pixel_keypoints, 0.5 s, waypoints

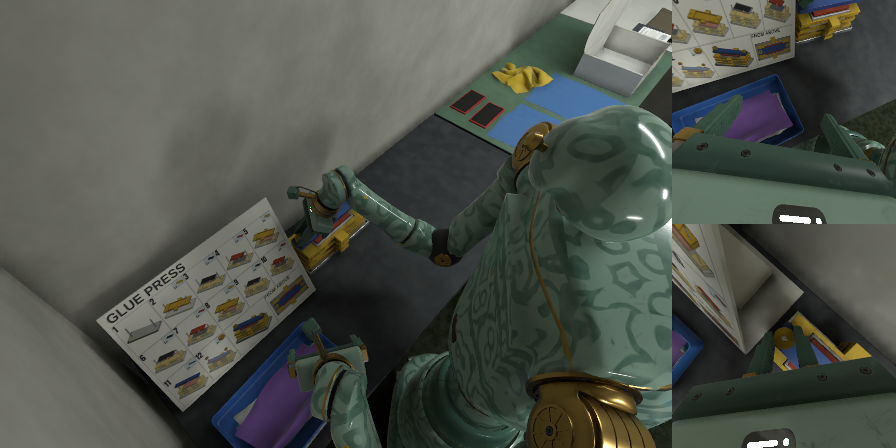R -93 33 1078, -49 59 64, -20 -79 58, 27. L -24 241 794, -14 -2 99, 97 -20 13, 110. Base. Camera 992, 0 -60 -80

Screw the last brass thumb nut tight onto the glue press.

R486481492463526502465510496 L495719500 B500500500
